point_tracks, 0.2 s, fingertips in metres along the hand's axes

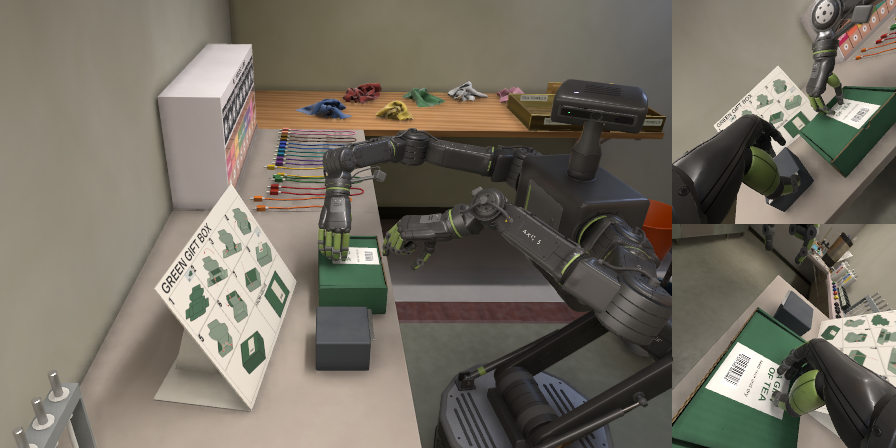R 14 68 1346, -2 87 49, -5 49 -87, 24, tips 13 26 124, 21 66 126, 4 66 125, -13 67 122, -28 69 109. L 136 71 1148, -34 78 53, 90 44 -6, 33, tips 15 -14 124, 15 -79 125, 7 -44 74, -10 -40 66, -22 -40 59. Base. Camera 804, 2 -87 -49
0: (342.0, 207.3, 1.288)
1: (341.0, 245.8, 1.366)
2: (340.4, 255.3, 1.327)
3 thumb: (0.013, 0.026, 0.124)
4 index: (0.021, 0.066, 0.126)
5 middle: (0.004, 0.066, 0.125)
6 ring: (-0.013, 0.067, 0.122)
7 little: (-0.028, 0.069, 0.109)
10: (424.5, 211.8, 1.084)
11: (411.2, 262.3, 1.146)
12: (388.6, 251.2, 1.149)
13 thumb: (0.015, -0.014, 0.124)
14 index: (0.015, -0.079, 0.125)
15 middle: (0.007, -0.044, 0.074)
16 ring: (-0.010, -0.040, 0.066)
17 little: (-0.022, -0.040, 0.059)
base: (0.000, 0.000, 0.000)

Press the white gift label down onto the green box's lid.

0: (341.4, 203.5, 1.284)
1: (340.5, 242.0, 1.363)
2: (339.8, 251.9, 1.323)
3 thumb: (0.014, 0.027, 0.124)
4 index: (0.021, 0.068, 0.126)
5 middle: (0.004, 0.068, 0.127)
10: (424.0, 212.1, 1.084)
11: (410.7, 262.5, 1.146)
12: (388.2, 251.5, 1.149)
13 thumb: (0.015, -0.015, 0.124)
15 middle: (0.006, -0.043, 0.073)
